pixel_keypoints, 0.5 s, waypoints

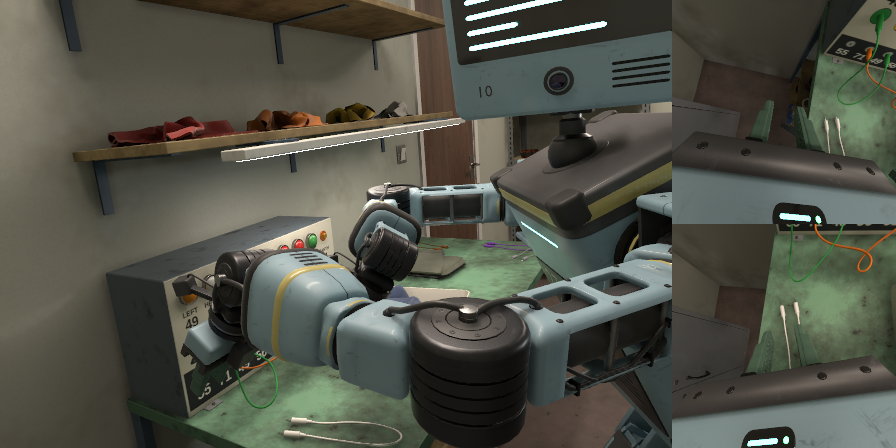R -10 221 845, -47 83 31, 25 -21 94, 30. L -189 231 714, -38 79 49, 56 -22 80, 30. Base. Camera 560, -10 -97 -20

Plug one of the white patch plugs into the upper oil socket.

R487710540453795539462772537 B500500500
